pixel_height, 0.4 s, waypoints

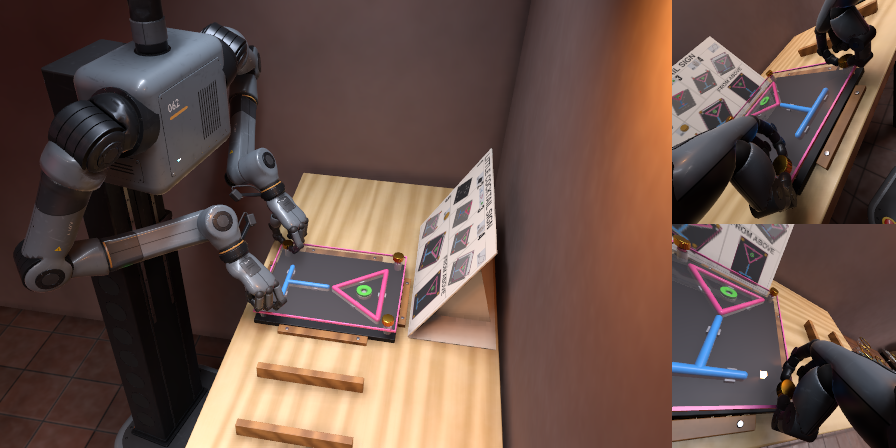R -151 967 1009, 1 100 2, 76 1 -64, 9, tips 17 29 106, 26 65 109, 6 44 68, -13 40 61. L -109 969 1224, 0 100 0, -79 0 61, 10, tips 17 -27 107, 25 -64 108, 6 -44 70, -13 -40 62. Base. Camera 1006, 1 59 81, 100 -1 0

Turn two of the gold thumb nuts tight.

R263304040499567500498t500499500i500500499m500500500r500500500 L289246037499567501497t500499500i500499500m500500500r500500500 B500500500
